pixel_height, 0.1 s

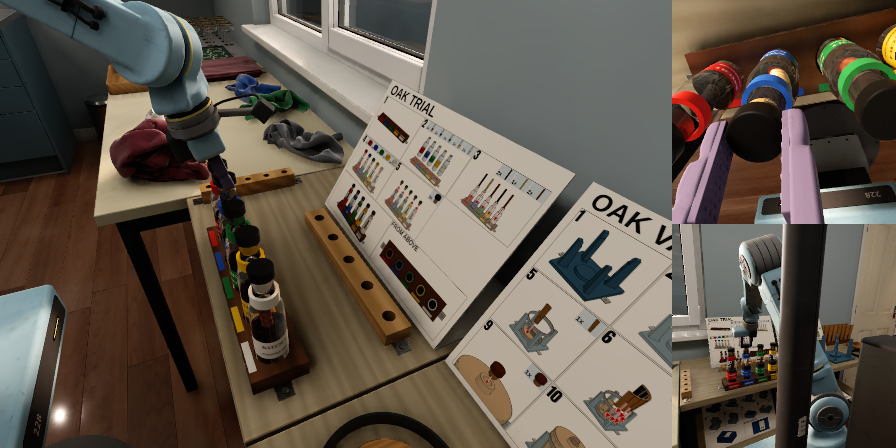R -163 283 489, 24 97 10, 42 -1 -91, 30. Base. Camera 477, 1 60 80, 100 -1 0

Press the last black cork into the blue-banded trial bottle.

R225183187500500500471 B500500500
